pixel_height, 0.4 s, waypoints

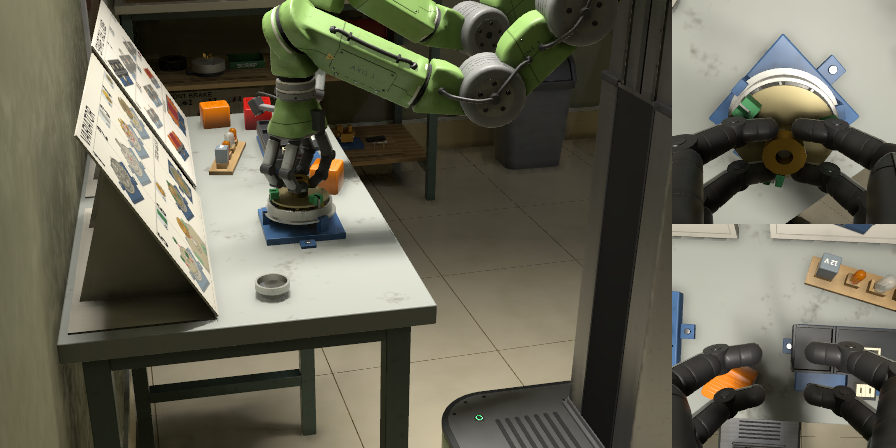R -84 478 1593, -33 94 -9, -26 0 96, 30, tips 18 -23 131, 18 23 131, -18 23 131, -18 -23 131. L -64 538 1361, 0 100 0, 59 0 81, 9, tips 19 13 130, 18 -12 131, -18 -12 131, -18 13 131. Base. Camera 605, 0 40 91, 100 1 0

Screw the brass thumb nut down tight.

R291108127500501500499t500500500i500501500m500500500r500499500 L298187067500581500491t499491493i500517489m500518489r500481489 B500500500
